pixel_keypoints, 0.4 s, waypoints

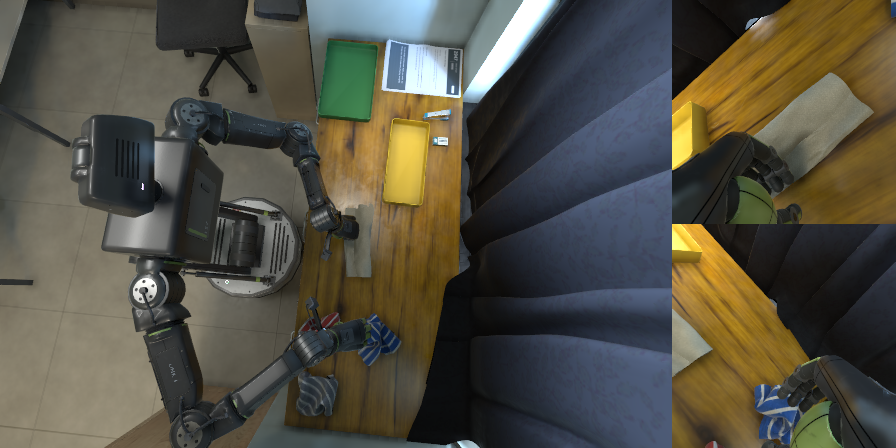R 39 298 982, 0 20 98, 98 -17 4, 46, tips 15 16 124, 21 77 125, 4 77 125, -13 78 122, -28 79 109. L 17 41 1151, -26 16 95, -97 -10 -24, 20, tips 15 -29 124, 21 -65 125, 4 -64 125, -12 -65 122, -28 -68 109. Base. Camera 1922, 0 -20 -98

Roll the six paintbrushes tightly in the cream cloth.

R514657500500654500524647500t500500500i500500500m500500500r500500500l500500500 L518509511501515509514518511t500500500i500500500m500500500r500499500l500500500 B500500500
